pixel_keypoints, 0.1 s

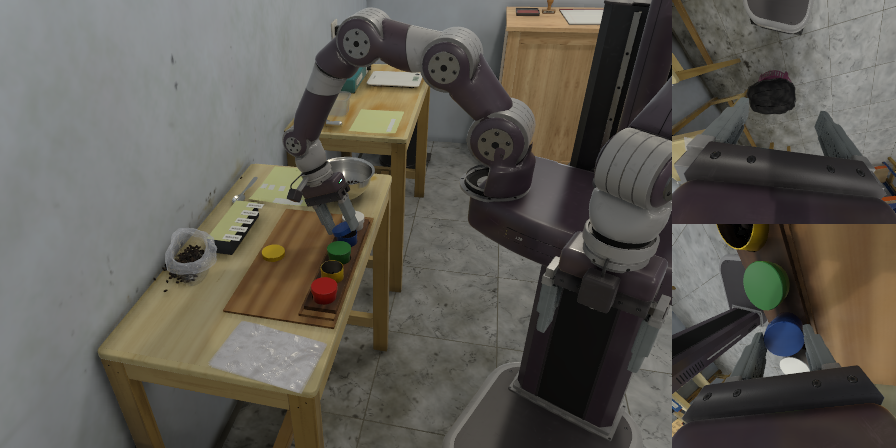R 14 4 1246, 40 84 36, -81 15 56, 52. L 299 133 637, 4 83 55, 77 32 -55, 94. Base. Camera 755, -4 -83 -55

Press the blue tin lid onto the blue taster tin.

R489435496519501502496504497 L775545500 B500500500
